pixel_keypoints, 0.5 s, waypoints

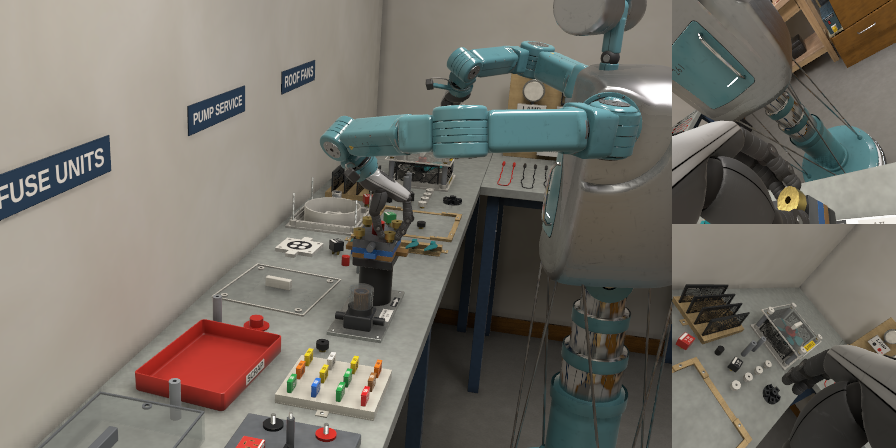R 300 -245 2118, -3 95 32, 1 -32 95, 96, tips 15 -12 123, 24 105 124, 6 106 125. L 109 19 1600, -4 95 32, -97 4 -25, 17, tips 14 -30 124, 24 -62 125, 7 -63 125. Base. Camera 699, 4 -95 -32

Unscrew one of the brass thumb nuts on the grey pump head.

R613297500i500500500m500500500 L557428500553515496554510503t502487497i499505498m499506498 B500500500
